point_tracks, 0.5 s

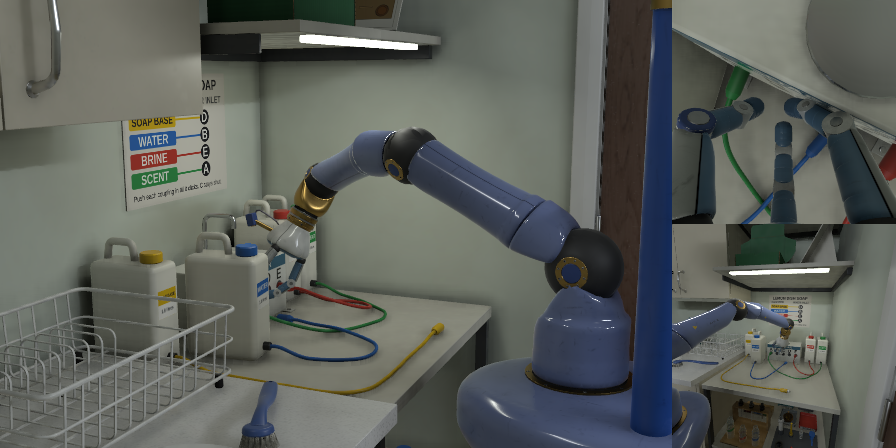R -146 133 1694, -48 88 4, 41 18 89, 21, tips 0 -30 146, 15 0 149, -9 5 146. Camera 1389, -1 -98 -17
0: (290.9, 236.9, 1.689)
1: (257.6, 287.9, 1.676)
2: (267.6, 290.2, 1.712)
3: (0.000, -0.030, 0.146)
4: (0.015, 0.000, 0.149)
5: (-0.009, 0.005, 0.146)

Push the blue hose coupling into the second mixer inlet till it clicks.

0: (302.1, 237.5, 1.685)
1: (262.8, 284.4, 1.674)
2: (273.5, 287.1, 1.717)
4: (0.025, -0.001, 0.148)
